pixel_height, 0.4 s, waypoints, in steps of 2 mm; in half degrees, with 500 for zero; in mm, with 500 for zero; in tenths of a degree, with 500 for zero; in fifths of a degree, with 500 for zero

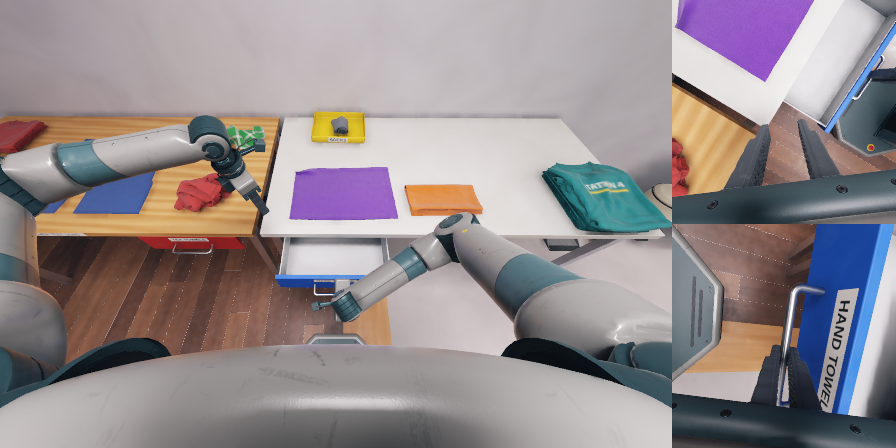R 9 871 233, -9 93 36, 1 -36 93, 12. L -232 553 419, 11 99 8, 64 0 -77, 40. Base. Head 0 57. Camera 1566, 0 84 54, 100 0 0

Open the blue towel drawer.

R337299347498502500488 L260205507501501500500 B500500500 E500500
